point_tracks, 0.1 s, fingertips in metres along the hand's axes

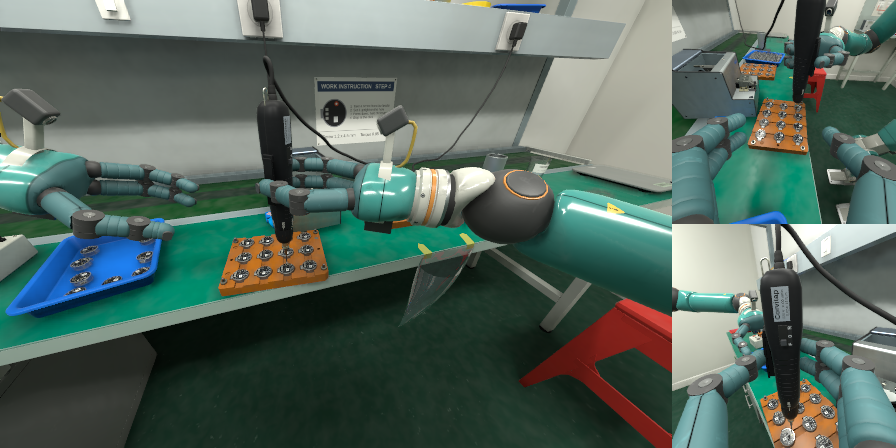R -63 -51 263, -97 -15 19, 23 -45 86, 32, tips 0 -27 145, 12 23 147, -12 23 146. L -201 -19 276, 88 23 43, 27 49 -83, 84, tips 0 51 145, 12 -49 146, -12 -50 146. Base. Head -18 31. Camera 240, 0 -85 -52
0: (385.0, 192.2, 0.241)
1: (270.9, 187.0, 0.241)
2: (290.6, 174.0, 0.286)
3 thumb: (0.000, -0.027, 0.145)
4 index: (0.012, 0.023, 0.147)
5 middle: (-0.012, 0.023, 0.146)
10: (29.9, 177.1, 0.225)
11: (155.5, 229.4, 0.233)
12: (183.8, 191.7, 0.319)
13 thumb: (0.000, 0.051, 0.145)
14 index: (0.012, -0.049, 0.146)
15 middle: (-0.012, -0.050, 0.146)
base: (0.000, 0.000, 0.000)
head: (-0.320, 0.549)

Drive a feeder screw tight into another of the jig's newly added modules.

0: (385.2, 192.0, 0.241)
1: (274.3, 184.7, 0.247)
2: (288.1, 175.6, 0.279)
3 thumb: (0.000, -0.014, 0.142)
4 index: (0.012, 0.013, 0.144)
5 middle: (-0.012, 0.012, 0.143)
10: (29.9, 177.1, 0.225)
11: (155.6, 229.4, 0.233)
12: (183.7, 191.7, 0.319)
14 index: (0.012, -0.049, 0.147)
head: (-0.317, 0.549)
